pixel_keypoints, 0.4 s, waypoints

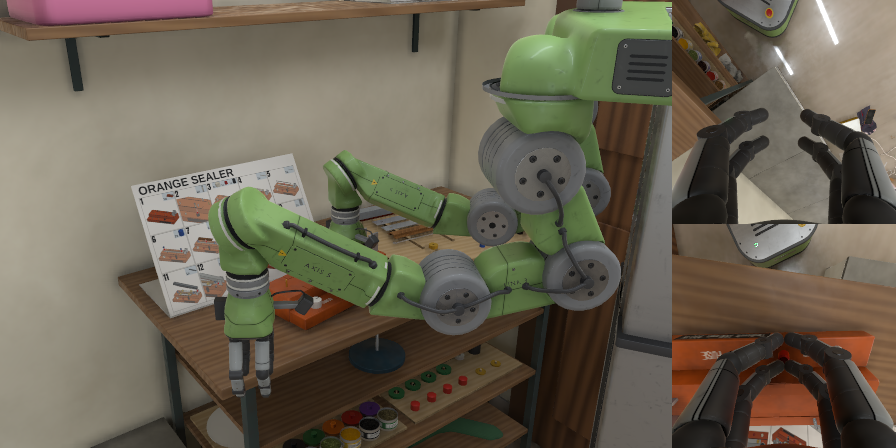R 21 129 1387, 1 92 38, -71 28 -65, 0, tips 18 -7 147, 18 8 147, -18 7 147, -18 -8 147. L -122 229 945, 1 93 38, 2 38 -92, 35, tips 18 25 147, 18 -25 147, -18 -25 147, -18 25 147. Base. Camera 716, -1 -92 -38

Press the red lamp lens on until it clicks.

R508515502t500524487i500466479m500466478r500534478 L413622500416746498420710502t500501500i500500500m500500500r500500500 B500500500
